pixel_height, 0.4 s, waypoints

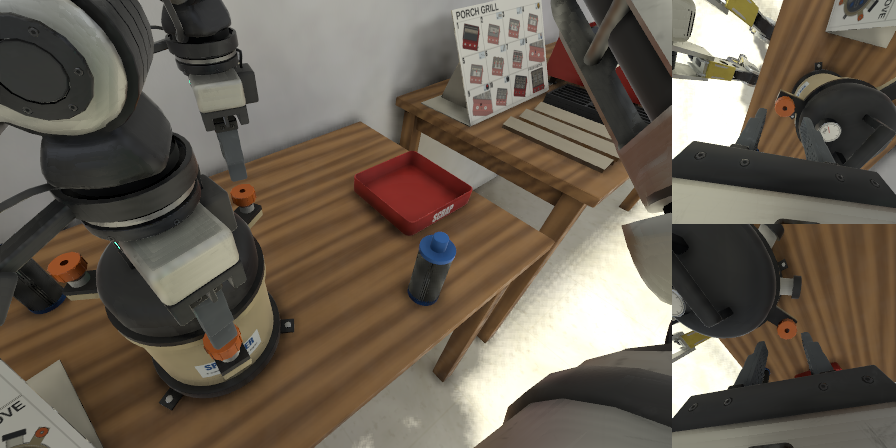R -138 250 374, 0 100 -1, -40 0 92, 48. L -114 251 148, -1 100 0, -72 0 69, 48. Base. Camera 512, 0 70 71, 100 0 0

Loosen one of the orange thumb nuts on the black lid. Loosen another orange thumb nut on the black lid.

R242194197500501500500 L222339197500499499500 B500500500
